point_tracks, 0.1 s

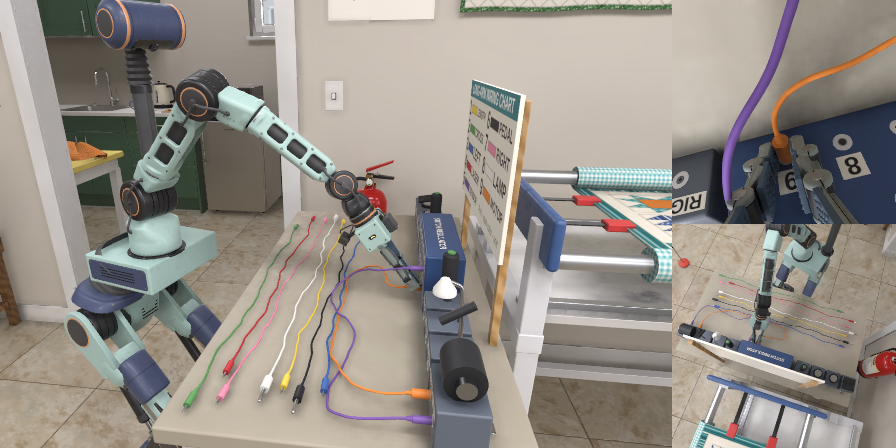R 177 132 1056, 59 78 19, 15 -34 93, 15. Base. Camera 548, 0 -94 -35
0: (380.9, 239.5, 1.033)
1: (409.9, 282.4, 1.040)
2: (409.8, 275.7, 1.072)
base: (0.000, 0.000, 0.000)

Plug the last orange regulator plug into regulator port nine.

0: (380.6, 239.4, 1.033)
1: (409.5, 283.3, 1.036)
2: (409.5, 274.6, 1.077)
